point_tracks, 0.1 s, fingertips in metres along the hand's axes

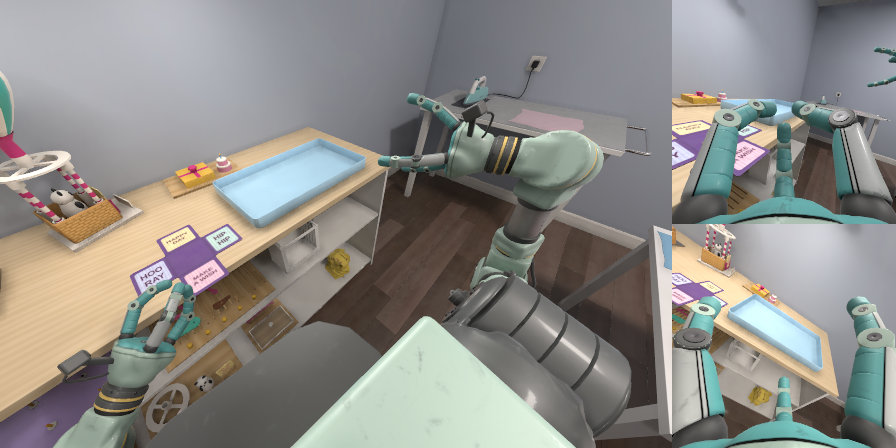R 134 -160 447, -83 -29 49, 55 -59 59, 142, tips 0 -82 147, 71 41 147, -71 41 147. L -302 125 423, 23 -89 40, 67 -15 -73, 22, tips 0 19 147, 16 -9 146, -17 -9 146. Base. Head -38 44. Camera 493, -1 -72 -69
0: (469.2, 151.1, 0.389)
1: (385.0, 160.2, 0.399)
2: (415.9, 129.2, 0.495)
3 thumb: (0.000, -0.082, 0.147)
4 index: (0.071, 0.041, 0.147)
5 middle: (-0.071, 0.041, 0.147)
10: (138.3, 361.2, 0.375)
11: (176.8, 289.8, 0.407)
12: (173.5, 288.4, 0.438)
13 thumb: (0.000, 0.019, 0.147)
14 index: (0.016, -0.009, 0.146)
15 middle: (-0.017, -0.009, 0.146)
base: (0.000, 0.000, 0.000)
head: (-0.667, 0.761)

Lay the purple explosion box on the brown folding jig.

0: (465.1, 150.4, 0.390)
1: (381.2, 159.9, 0.401)
2: (412.8, 128.9, 0.496)
10: (136.5, 360.8, 0.377)
11: (174.9, 289.8, 0.410)
12: (171.8, 288.5, 0.441)
13 thumb: (0.000, 0.019, 0.146)
base: (0.000, 0.000, -0.001)
